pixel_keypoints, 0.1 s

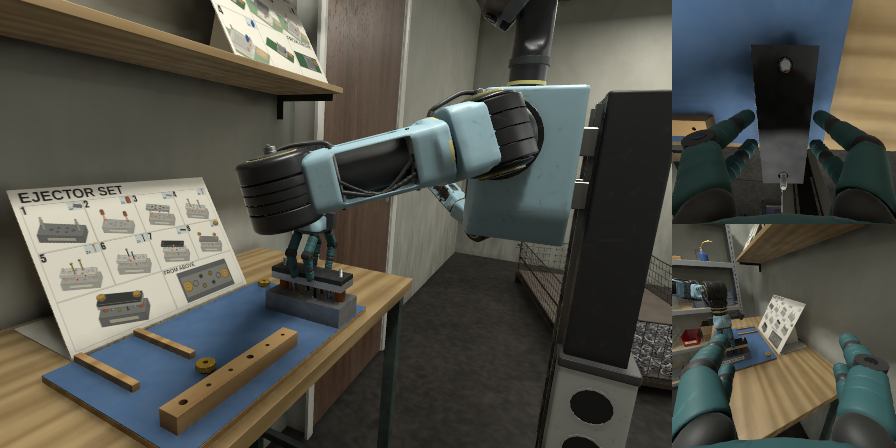R 106 -170 1175, -83 15 -54, -56 -22 80, 112, tips 19 -66 131, 19 66 131, -19 66 131, -19 -66 131. L -50 92 808, -4 98 21, 45 -16 88, 60, tips 19 38 131, 19 -38 131, -19 -38 131, -19 38 131. Base. Camera 1226, 4 -98 -20

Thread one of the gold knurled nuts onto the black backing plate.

R562412500548419500520413500 L477463494485541499466555489t500499500i500500500m500500500r500500500 B500500500
